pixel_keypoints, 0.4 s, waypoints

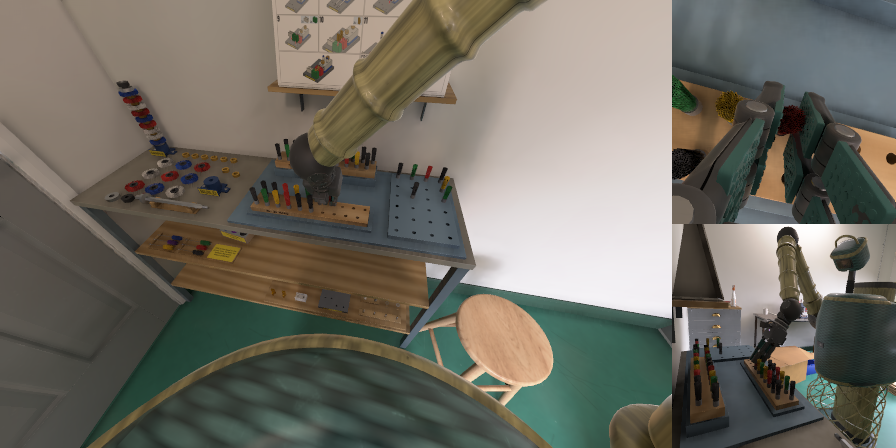R -16 -81 636, 11 18 98, 98 15 -14, 13. Base. Camera 486, 0 -68 -73

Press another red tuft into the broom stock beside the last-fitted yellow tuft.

R486434503490457501497458504 B500500500
